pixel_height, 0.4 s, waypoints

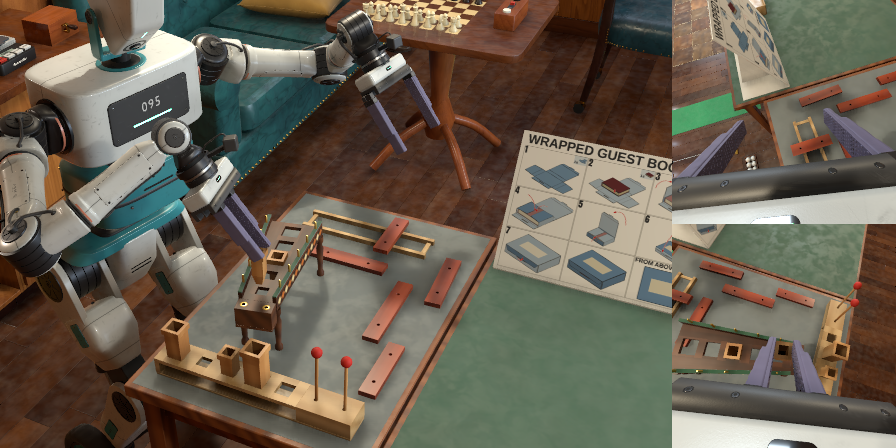R -152 975 1344, 55 82 -15, -25 -1 -97, 27. L 161 945 1712, 50 79 -35, -57 0 -82, 128. Base. Camera 1196, -1 57 82, 100 1 0

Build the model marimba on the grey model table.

R260252207500499500492 L416133251 B500500500
